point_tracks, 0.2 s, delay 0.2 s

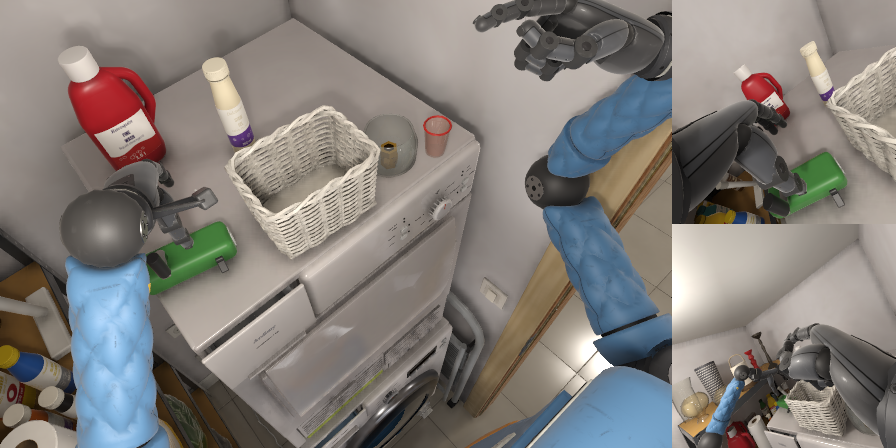R 183 -144 445, -78 62 -6, -63 -77 12, 0, tips 35 77 94, 30 110 120, 6 40 65, -13 38 60. L -230 -18 641, 9 36 93, 48 80 -36, 84, tips 17 4 123, 28 -97 125, 6 -97 125, -17 -97 121. Camera 2294, -10 -56 -82
0: (614.8, 1.9, 0.453)
1: (530.2, 83.0, 0.444)
2: (516.3, 67.9, 0.447)
3: (0.035, 0.077, 0.094)
4: (0.030, 0.110, 0.120)
5: (0.006, 0.040, 0.065)
6: (-0.013, 0.038, 0.060)
10: (126.3, 170.1, 0.530)
11: (184.2, 240.4, 0.622)
12: (158.0, 181.7, 0.660)
13: (0.017, 0.004, 0.123)
14: (0.028, -0.097, 0.125)
15: (0.006, -0.097, 0.125)
16: (-0.017, -0.097, 0.121)

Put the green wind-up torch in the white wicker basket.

0: (614.0, 1.6, 0.454)
1: (529.5, 82.5, 0.445)
2: (515.7, 67.5, 0.447)
3: (0.036, 0.077, 0.095)
4: (0.029, 0.110, 0.120)
6: (-0.013, 0.037, 0.060)
10: (130.1, 177.7, 0.547)
11: (187.0, 247.1, 0.636)
12: (162.6, 190.2, 0.677)
14: (0.028, -0.096, 0.124)
16: (-0.018, -0.097, 0.121)
